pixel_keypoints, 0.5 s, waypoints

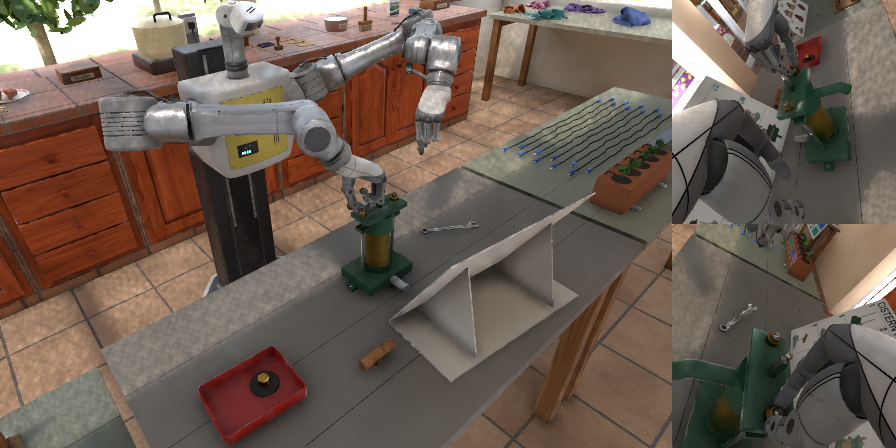R 61 -37 1006, 3 82 57, 95 -19 23, 2, tips 16 37 134, 17 63 135, 7 47 79, -11 44 70. L 223 -201 1157, 3 82 57, 34 -54 77, 12, tips 15 -31 134, 16 -70 135, 7 -47 80, -11 -43 71. Base. Camera 765, -3 -82 -57

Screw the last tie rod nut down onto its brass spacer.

R527402501524472506530476495t501513496i502488496m500500495r500501494 L589314500587377503584387497t500500500i500501500m500500499r500500500
